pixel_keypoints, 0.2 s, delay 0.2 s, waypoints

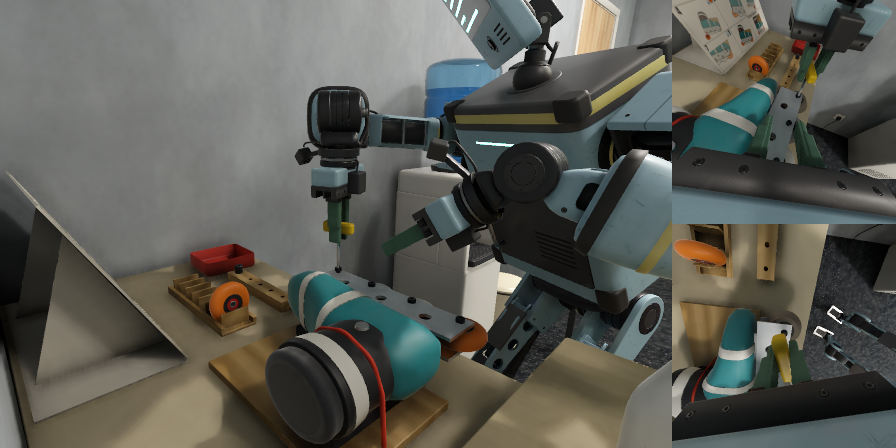R 4 18 694, 0 97 26, 45 -23 86, 15. L 92 29 584, -66 43 62, 60 -20 77, 31. Base. Camera 357, 1 -97 -25

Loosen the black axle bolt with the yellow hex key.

R502414501504516510500512492 L628473500568521501552533501 B500500500
